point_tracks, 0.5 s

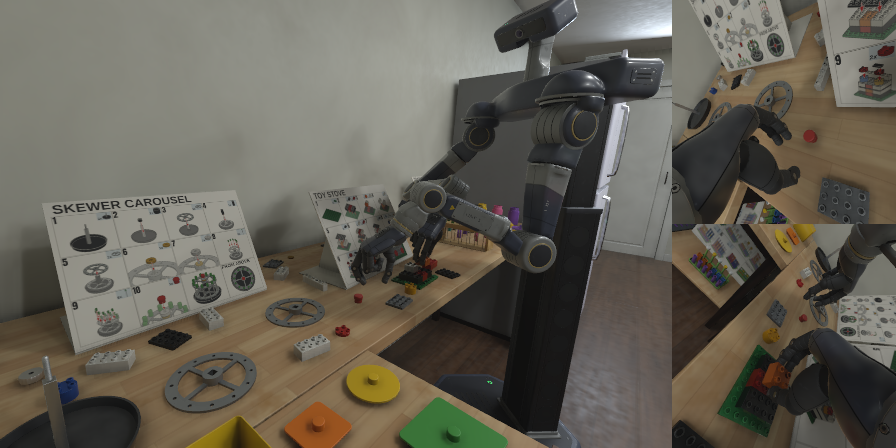R 264 103 957, -19 92 34, -64 14 -75, 26, tips 15 26 124, 23 67 125, 6 67 125, -11 43 56, -22 42 51. L 94 135 787, -2 98 21, 100 1 4, 38, tips 15 -20 124, 24 -73 126, 6 -73 125, -10 -40 66, -21 -40 59. Base. Camera 373, 2 -98 -21
0: (434.2, 220.5, 0.917)
1: (425.5, 255.5, 0.975)
2: (418.9, 258.9, 0.940)
3: (0.015, 0.026, 0.124)
4: (0.023, 0.067, 0.125)
5: (0.006, 0.067, 0.125)
6: (-0.011, 0.043, 0.056)
7: (-0.022, 0.042, 0.051)
10: (375.0, 230.2, 0.762)
11: (384.6, 277.4, 0.788)
12: (361.2, 277.3, 0.785)
13: (0.015, -0.020, 0.124)
14: (0.024, -0.073, 0.126)
15: (0.006, -0.073, 0.125)
16: (-0.010, -0.040, 0.066)
17: (-0.021, -0.040, 0.059)
base: (0.000, 0.000, 0.000)

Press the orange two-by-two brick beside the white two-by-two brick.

0: (433.8, 222.7, 0.918)
1: (424.2, 258.0, 0.971)
2: (419.7, 260.3, 0.948)
3: (0.019, 0.057, 0.112)
4: (0.021, 0.050, 0.120)
5: (0.005, 0.052, 0.119)
6: (-0.011, 0.044, 0.055)
10: (375.1, 230.2, 0.762)
11: (384.7, 277.4, 0.787)
12: (361.2, 277.3, 0.785)
15: (0.006, -0.074, 0.125)
